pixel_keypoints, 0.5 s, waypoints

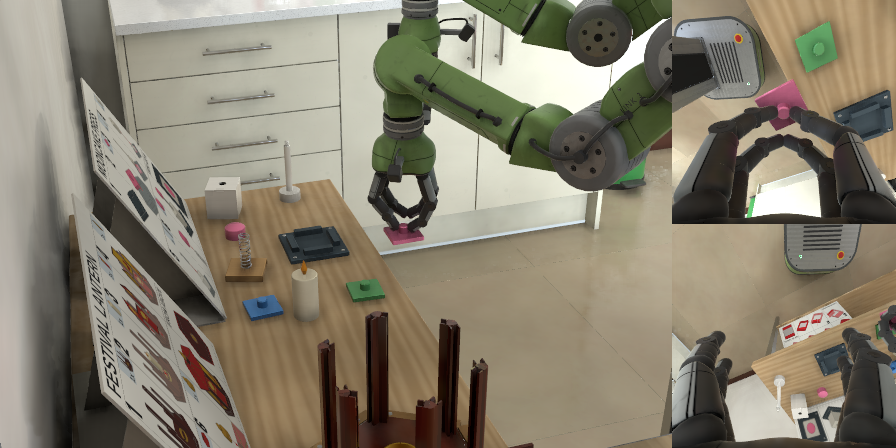R 142 -210 1541, 3 89 45, -17 45 -88, 126, tips 18 -74 147, 18 74 147, -18 74 147, -18 -74 147. L 108 -10 1396, 6 84 54, -97 -9 24, 10, tips 18 12 146, 18 -14 145, -18 -5 143, -18 6 143. Base. Camera 721, -3 -89 -45

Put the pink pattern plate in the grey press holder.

R582213501 L566387500561488499574490501t500487494i500519492m500513493r500487493 B615444500
